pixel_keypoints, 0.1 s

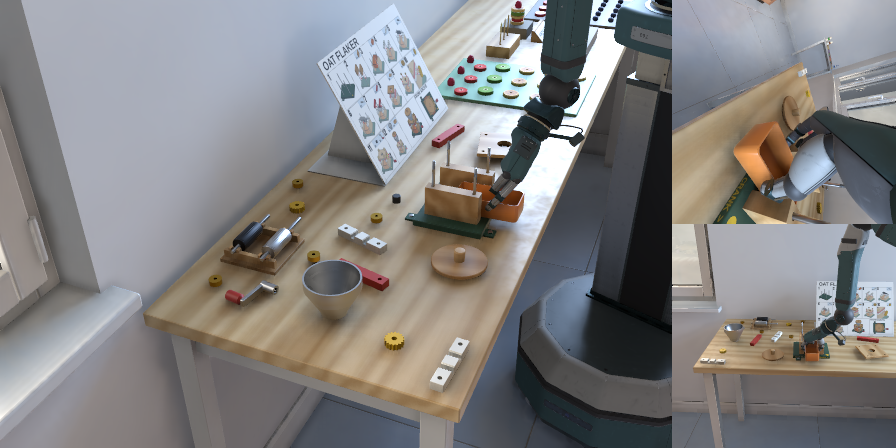R 315 -54 1519, -37 65 66, -42 52 -74, 36, tips 15 11 124, 15 81 125, 6 45 63. Base. Camera 849, -5 -84 -54

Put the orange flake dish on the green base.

R689396501660452498654467505t501516499i502483498m500500500 B500500500
